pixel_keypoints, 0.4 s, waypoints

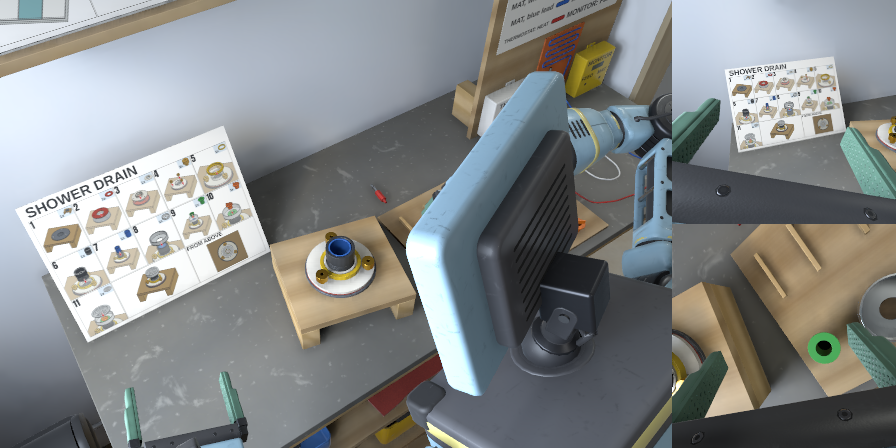R 236 -20 1194, -23 39 89, 97 -1 25, 109. L -203 217 779, -36 -66 66, 90 -6 43, 110. Base. Camera 1910, -1 -65 -76

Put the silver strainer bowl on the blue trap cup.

R687471564638518562689491561 L363868500392734500291761500 B500500500
